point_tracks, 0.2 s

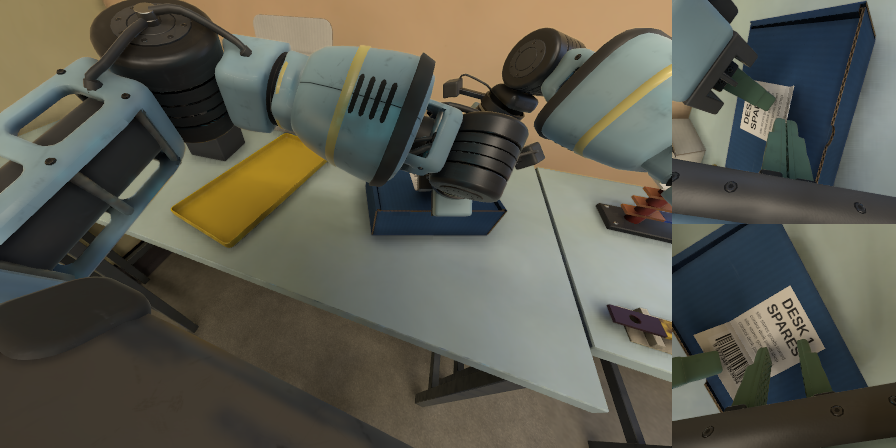R 224 -111 487, -30 53 80, 28 -75 60, 29. L 194 -69 436, 26 -2 97, 0 100 2, 0. Base. Head 22 49. Camera 393, 0 -65 -76
0: (488.6, 119.9, 0.391)
1: (441.3, 177.4, 0.472)
2: (441.5, 163.3, 0.501)
10: (453.0, 174.8, 0.320)
11: (438.0, 191.6, 0.436)
12: (438.1, 181.0, 0.436)
base: (0.000, 0.000, 0.000)
head: (0.382, 0.859)

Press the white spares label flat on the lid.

0: (484.2, 128.5, 0.401)
1: (438.6, 183.3, 0.482)
2: (438.9, 169.2, 0.511)
10: (453.0, 174.8, 0.320)
11: (437.9, 191.6, 0.436)
12: (438.0, 181.0, 0.436)
head: (0.380, 0.858)
